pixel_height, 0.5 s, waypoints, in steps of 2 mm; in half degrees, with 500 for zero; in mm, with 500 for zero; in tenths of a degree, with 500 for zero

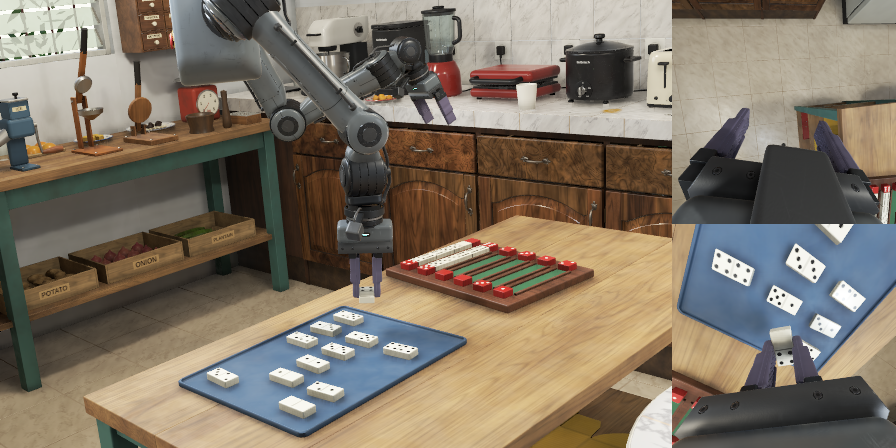R 10 528 1464, -5 100 0, -100 -5 4, 26. L 248 377 2356, 39 91 14, 49 -7 -87, 94. Base. Camera 1434, -2 27 96, 100 8 0

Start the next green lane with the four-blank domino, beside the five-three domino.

R428258451502564504474 L438117529 B500500500
